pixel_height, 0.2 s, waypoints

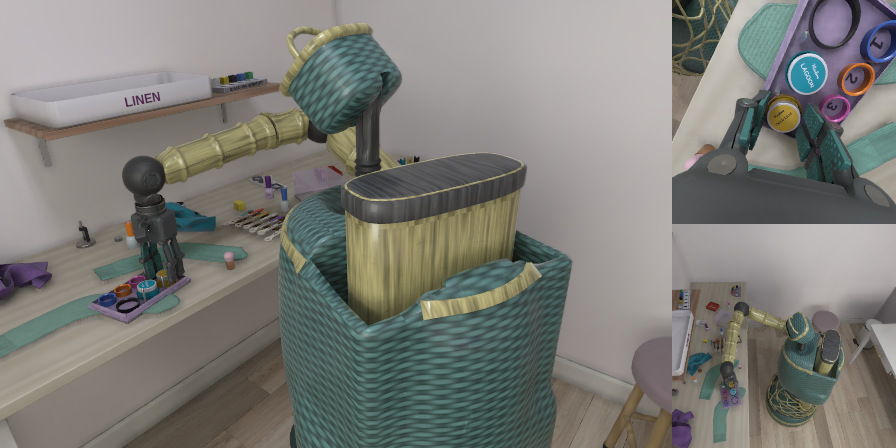R -422 554 990, 0 100 1, -95 0 32, 47. Base. Camera 597, -2 42 91, 100 4 0

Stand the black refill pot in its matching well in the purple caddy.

R162260068 B500500500
